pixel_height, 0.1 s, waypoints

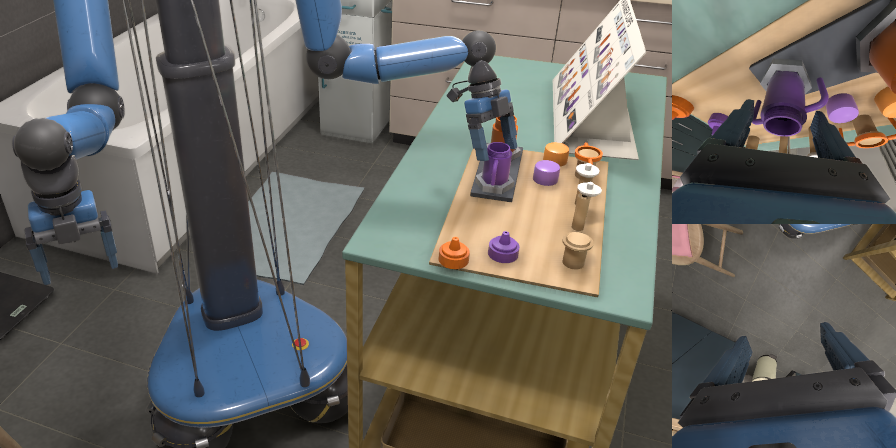R -431 705 888, 0 100 0, 93 0 37, 94. L 339 777 1368, 22 92 -32, 82 0 57, 78. Base. Camera 886, -1 58 82, 100 2 0

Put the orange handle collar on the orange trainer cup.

R078265181 L496145117500499500500 B500500500
